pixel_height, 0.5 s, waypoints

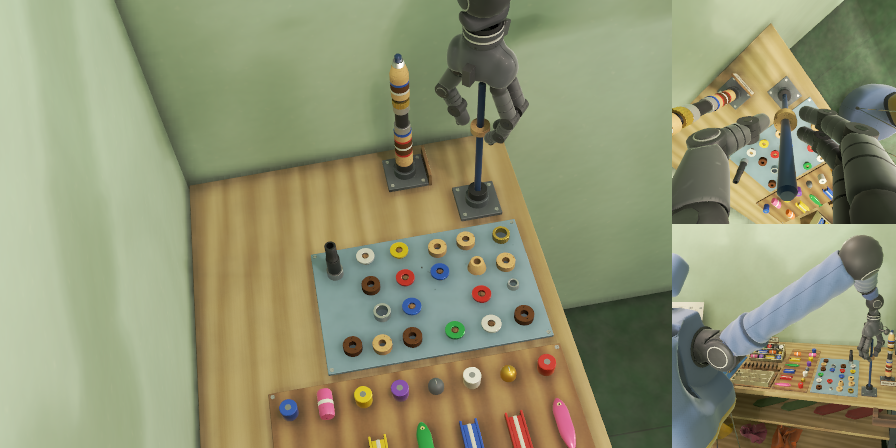R 126 1011 942, 0 100 0, 83 0 -56, 37, tips 0 -30 177, 15 29 178, -15 29 178. Base. Camera 1220, -9 80 60, 99 11 0

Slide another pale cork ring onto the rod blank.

R454151213500506499501t500500500i500500500m500500500 B500500500
